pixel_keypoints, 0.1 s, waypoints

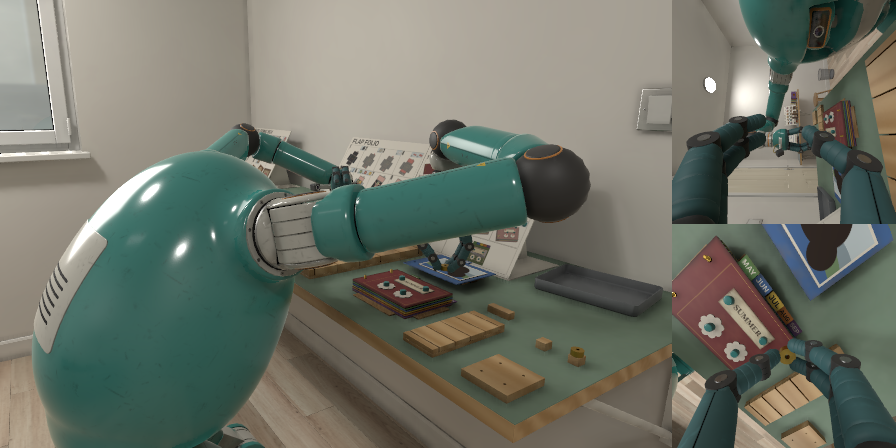R 207 75 933, 0 97 25, 100 0 -2, 7, tips 0 -12 145, 12 12 147, -12 13 146. L 16 -77 1179, 1 21 -98, 9 97 21, 39, tips 0 29 146, 12 -28 146, -12 -28 147. Base. Camera 378, 0 -97 -24

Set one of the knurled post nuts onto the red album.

R568456591563541581569537595t500511495i500493497m500493497 L505442500507467499505435500t500500500i500500501m500500500 B500500500
